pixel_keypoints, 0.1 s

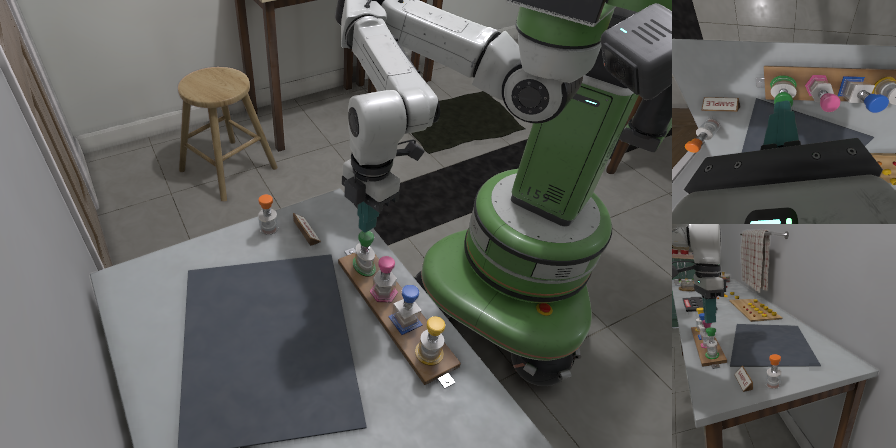R 58 -3 955, -1 71 70, 65 54 -54, 0. Base. Camera 802, 1 -71 -70

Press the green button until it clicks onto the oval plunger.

R540398458524466474547493450
